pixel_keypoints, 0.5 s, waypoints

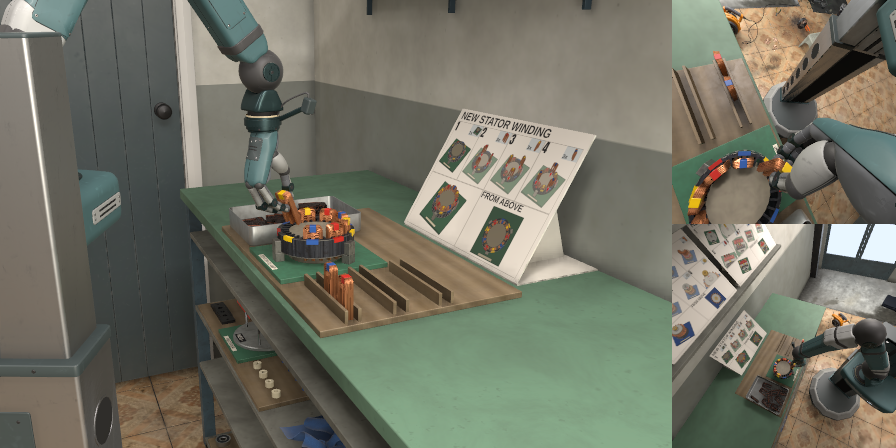R -94 -43 1220, 41 64 65, -54 75 -38, 7, tips 15 36 124, 24 59 125, 6 58 125. Base. Camera 462, -1 -96 -29

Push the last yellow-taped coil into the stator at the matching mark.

R415414505451475503445487506t500506498i500497499m500496498 B500500500
